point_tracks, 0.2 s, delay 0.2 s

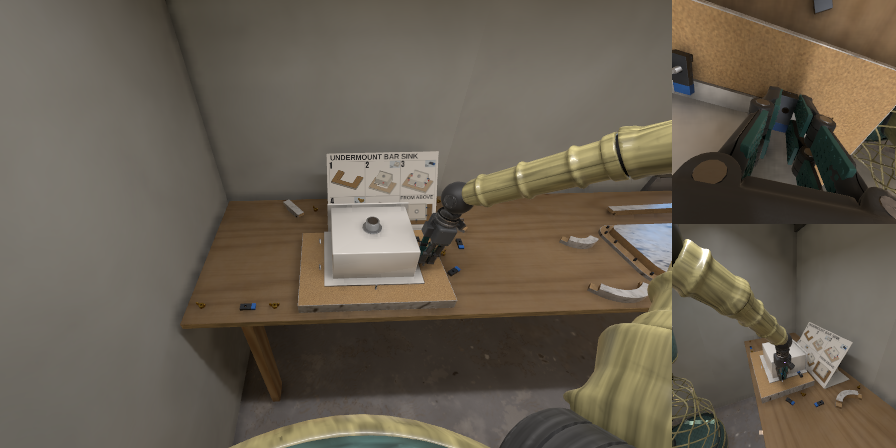R 288 102 916, -17 74 65, 4 66 -75, 17. Base. Head -19 41. Camera 1609, 0 -75 -66
0: (440.3, 227.2, 0.838)
1: (423.4, 250.5, 0.930)
2: (426.6, 259.2, 0.902)
base: (0.000, 0.000, 0.000)
head: (-0.329, 0.720)

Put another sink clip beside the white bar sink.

0: (440.0, 227.7, 0.840)
1: (423.8, 252.8, 0.925)
2: (425.5, 257.5, 0.910)
